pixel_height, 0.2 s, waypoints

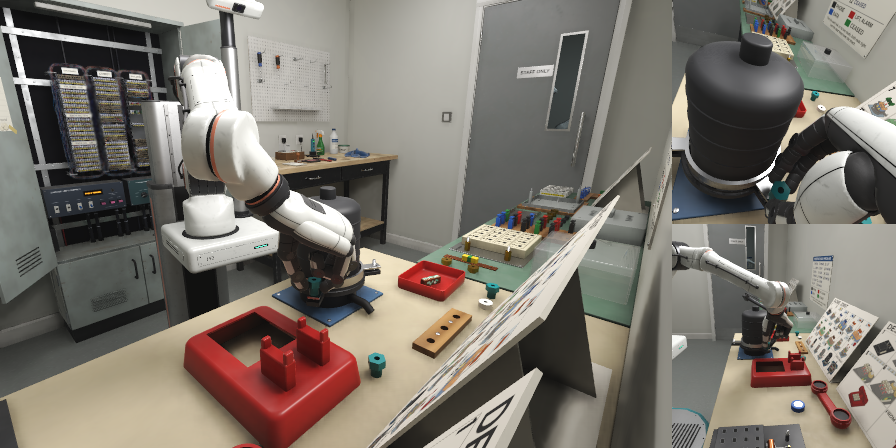R -39 273 564, -8 96 25, 95 0 31, 17, tips 21 48 176, 34 86 178, 9 86 177, -14 57 89, -30 57 80. Base. Camera 361, 0 29 96, 100 -1 0

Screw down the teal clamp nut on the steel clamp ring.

R312278089500535500485t501512497i499494498m500495498r500500496l500501497 B500500500
